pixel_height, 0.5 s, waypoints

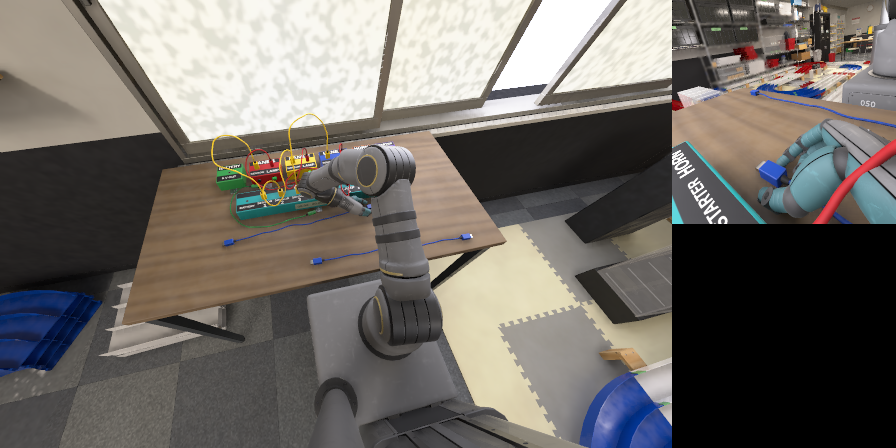R 110 616 456, 66 61 43, 55 0 -84, 16, tips 14 20 104, 13 59 105, 5 37 63. Base. Camera 626, 0 85 53, 100 0 0

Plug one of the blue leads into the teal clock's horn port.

R367206010500500500491t499506500i500494500m500500500 B500500500
